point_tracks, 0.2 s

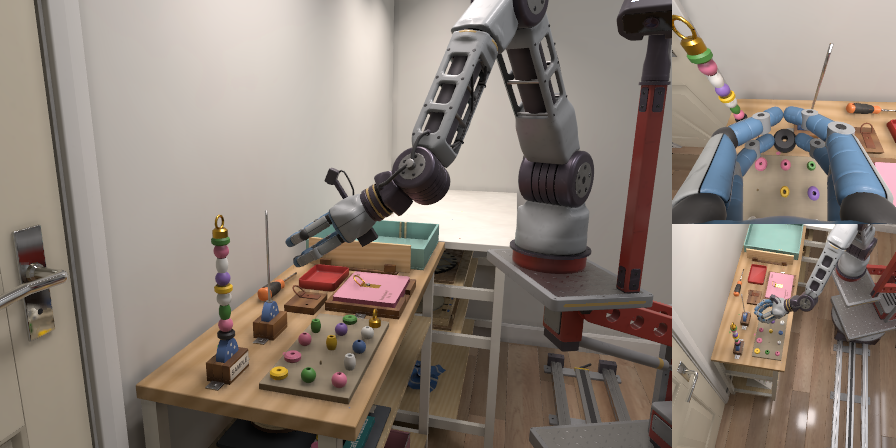R -65 44 949, -81 48 33, 25 -22 94, 0, tips 18 -8 144, 18 7 144, -18 21 147, -18 -20 147. Base. Camera 1243, -1 -97 -24
0: (354.1, 214.6, 0.909)
1: (296.8, 249.0, 0.939)
2: (300.3, 246.0, 0.958)
3: (0.018, -0.008, 0.144)
4: (0.018, 0.007, 0.144)
5: (-0.018, 0.021, 0.147)
6: (-0.018, -0.020, 0.147)
base: (0.000, 0.000, 0.000)

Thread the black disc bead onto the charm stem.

0: (344.4, 187.8, 0.919)
1: (288.8, 222.0, 0.954)
2: (292.9, 219.6, 0.973)
3: (0.018, -0.008, 0.145)
5: (-0.018, 0.010, 0.144)
6: (-0.018, -0.008, 0.143)
